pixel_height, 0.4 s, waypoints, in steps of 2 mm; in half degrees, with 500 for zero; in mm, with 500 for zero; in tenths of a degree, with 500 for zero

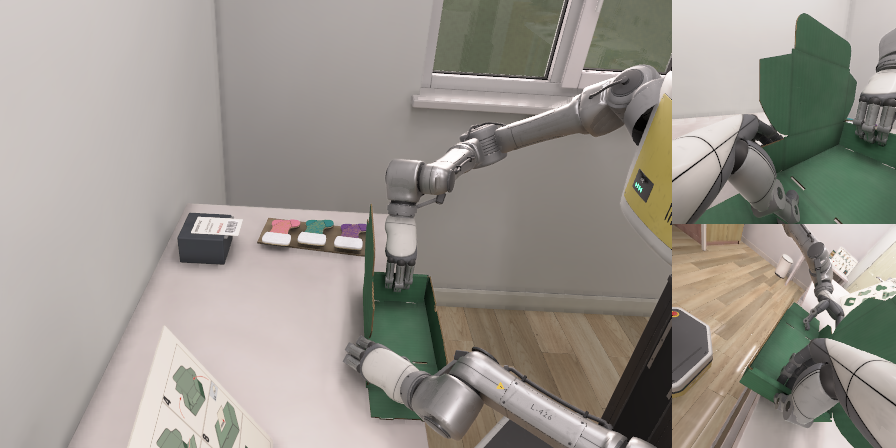R 192 745 976, 0 99 16, -7 16 -98, 12, tips 18 44 130, 24 71 133, 7 74 133, -12 74 131. L 130 772 748, 1 69 72, 89 32 -32, 60, tips 13 -16 129, 25 -92 135, 6 -92 135, -11 -92 131. Base. Camera 1598, 3 53 85, 100 -6 0

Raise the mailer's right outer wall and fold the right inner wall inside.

R400279423503499499502t500499500i500501500m500501500r500501500 L378362406500500502514t497517502i500503500m501500500r500500500 B500500500
